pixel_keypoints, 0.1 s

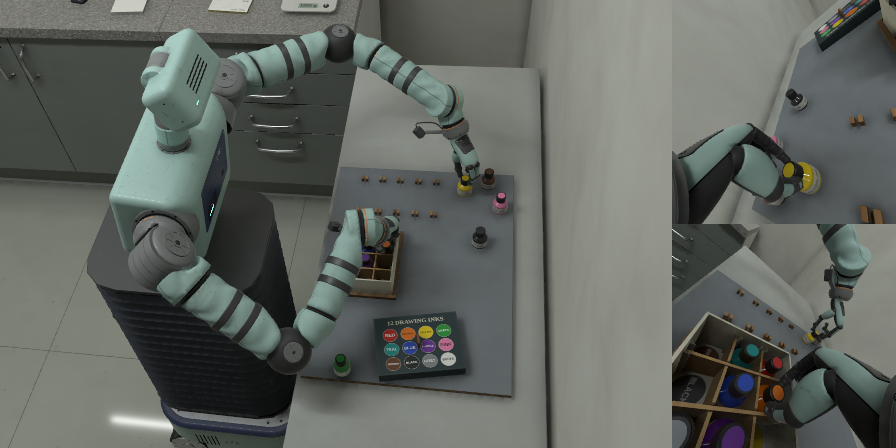R 117 47 1757, 9 61 78, 62 -65 43, 12, tips 13 22 104, 13 55 105, 5 38 53. L 312 -112 1862, 9 62 78, -59 -60 54, 10, tips 13 -23 105, 13 -57 106, 5 -36 62. Base. Camera 1482, -9 -62 -78

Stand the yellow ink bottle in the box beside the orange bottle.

R548480500545538499555520501t500494500i499507500m500499507 L629378500624426499630433502t502483495i503516495m500500497 B500500500
